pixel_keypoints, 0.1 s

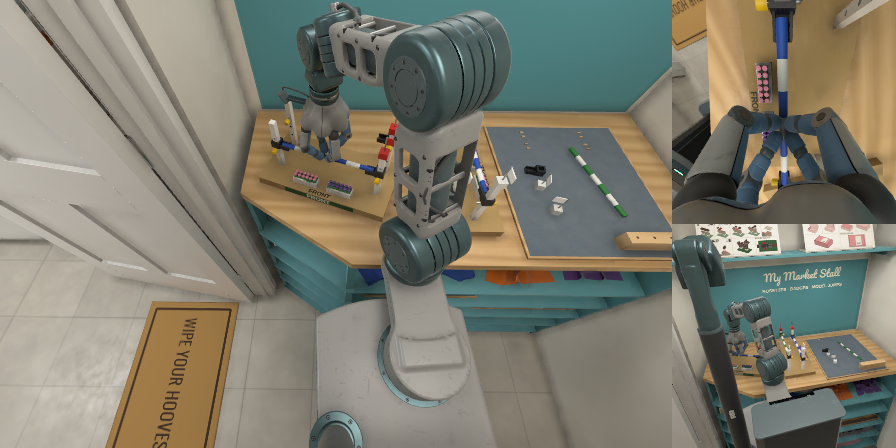R -23 -178 739, 0 50 86, 92 -35 20, 13, tips 0 -17 155, 14 0 155, 0 15 155, -16 0 155. Base. Camera 673, 0 -50 -87

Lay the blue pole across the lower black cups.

R488330491477395488502383497t500483502i521500502m500520502r482500502
